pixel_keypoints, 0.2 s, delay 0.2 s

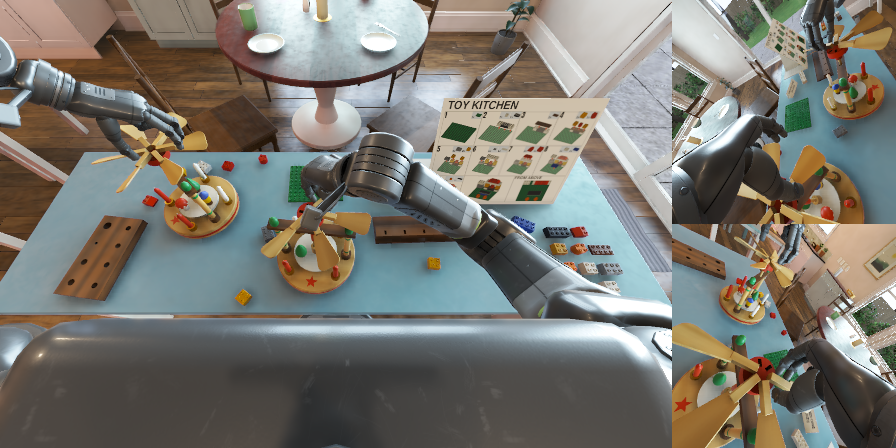R -30 -50 506, -1 40 91, -68 -67 29, 19, tips 15 30 125, 24 64 126, 6 63 126, -10 40 66, -21 39 60. L -378 -159 504, 0 46 89, -90 38 -20, 74, tips 15 -2 125, 24 -92 126, 6 -92 126, -10 -40 66, -21 -39 60. Base. Head 0 62. Camera 705, 0 -47 -88

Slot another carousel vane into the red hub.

R476402475486468477477458471t500506500i500494500m500493500r500500500l500500500 L272305500294397499344374501t500501500i500500500m500500500r500500500l500500500 B500500500
